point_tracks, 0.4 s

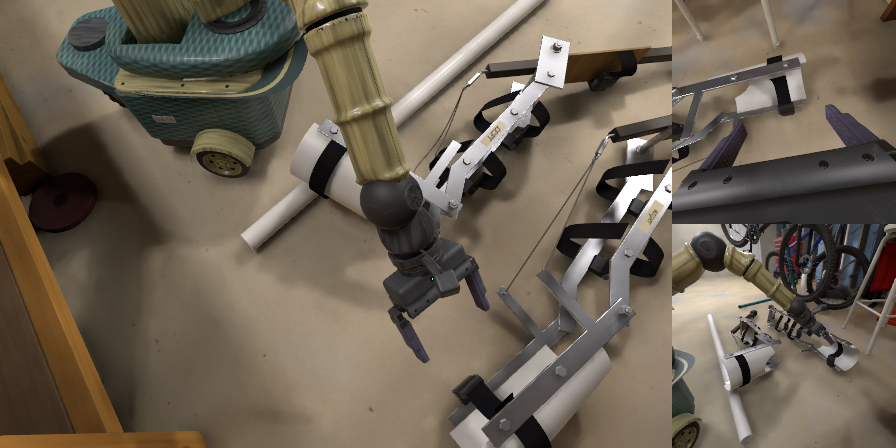R 167 149 604, 45 81 39, -80 55 -24, 110. Camera 871, -11 -43 -89
0: (420.1, 261.7, 0.557)
1: (482.4, 298.9, 0.619)
2: (417.0, 354.0, 0.588)

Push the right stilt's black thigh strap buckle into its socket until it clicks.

done
